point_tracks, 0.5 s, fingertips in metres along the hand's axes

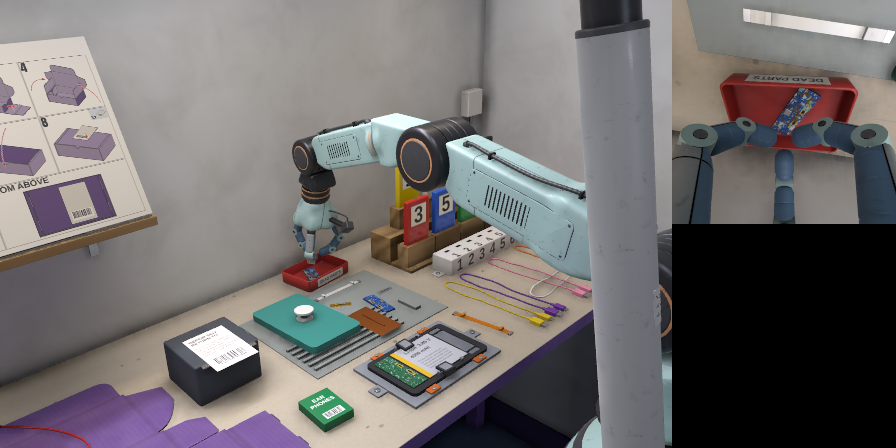R -46 71 1374, -2 85 53, -95 15 -28, 16, tips 0 -16 133, 14 8 133, -14 8 133. Base. Camera 1426, -5 -93 -37
0: (314.6, 208.5, 1.310)
1: (322.1, 253.5, 1.379)
2: (306.4, 256.2, 1.369)
3 thumb: (0.000, -0.016, 0.133)
4 index: (0.014, 0.008, 0.133)
5 middle: (-0.014, 0.008, 0.133)
base: (0.000, 0.000, 0.000)

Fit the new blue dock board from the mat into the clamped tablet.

0: (328.3, 207.0, 1.278)
1: (336.7, 253.3, 1.346)
2: (319.4, 256.9, 1.333)
3 thumb: (0.000, -0.018, 0.133)
4 index: (0.015, 0.009, 0.133)
5 middle: (-0.016, 0.009, 0.133)
